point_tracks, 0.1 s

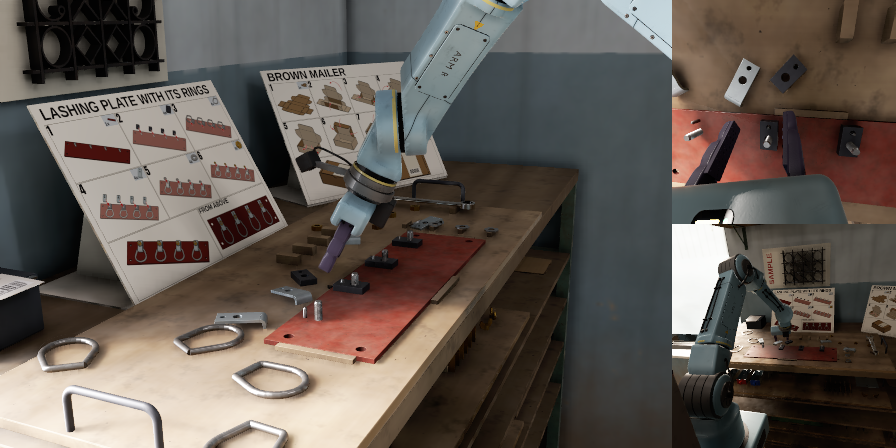R 1 33 1022, -43 84 33, 20 -27 94, 53. Base. Camera 1187, -2 -96 -26
0: (374.9, 170.9, 0.982)
1: (330.5, 255.4, 0.987)
2: (340.9, 239.1, 1.056)
base: (0.000, 0.000, 0.000)

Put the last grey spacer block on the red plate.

0: (364.5, 166.4, 0.990)
1: (326.1, 253.2, 0.992)
2: (333.4, 237.0, 1.062)
